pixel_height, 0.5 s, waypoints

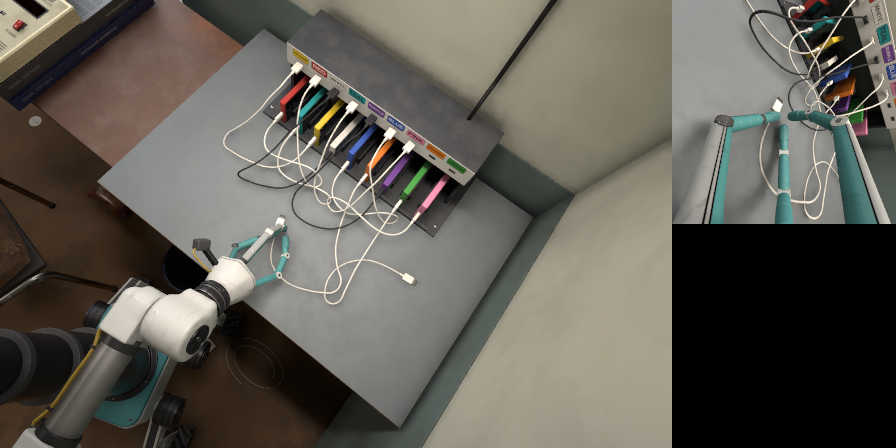R -46 818 240, 47 56 68, 87 -41 -26, 14, tips 0 -13 199, 11 7 199, -12 7 199. Base. Camera 841, 8 95 31, 100 -8 0

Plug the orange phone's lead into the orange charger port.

R277229025500482500500t500500500i500500500m501501500 B500500500
